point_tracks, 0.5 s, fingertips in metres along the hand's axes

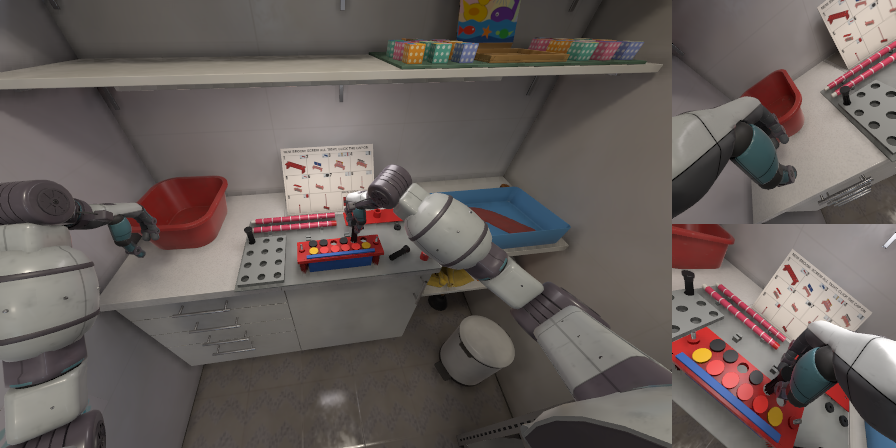R 66 5 771, -3 74 67, -34 -64 69, 15, tips 21 40 152, 30 77 153, 5 74 153. L -535 53 628, 0 75 66, 13 66 -74, 43, tips 21 -26 153, 30 -89 155, 6 -90 154. Base. Head -8 42. Camera 1551, 0 -74 -67
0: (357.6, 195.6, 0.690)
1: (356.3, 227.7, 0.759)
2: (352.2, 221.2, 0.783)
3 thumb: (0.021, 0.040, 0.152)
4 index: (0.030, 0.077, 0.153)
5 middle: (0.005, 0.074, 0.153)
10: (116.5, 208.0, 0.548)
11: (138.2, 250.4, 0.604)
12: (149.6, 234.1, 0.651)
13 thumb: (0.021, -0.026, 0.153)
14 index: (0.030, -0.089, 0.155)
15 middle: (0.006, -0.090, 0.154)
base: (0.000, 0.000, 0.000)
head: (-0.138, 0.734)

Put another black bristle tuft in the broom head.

0: (356.6, 207.0, 0.721)
1: (354.5, 235.3, 0.794)
2: (352.3, 231.6, 0.808)
3 thumb: (0.021, 0.051, 0.149)
4 index: (0.030, 0.068, 0.151)
5 middle: (0.006, 0.070, 0.153)
10: (116.9, 207.9, 0.549)
11: (138.5, 250.2, 0.605)
12: (149.8, 234.1, 0.652)
13 thumb: (0.022, -0.026, 0.153)
15 middle: (0.006, -0.089, 0.154)
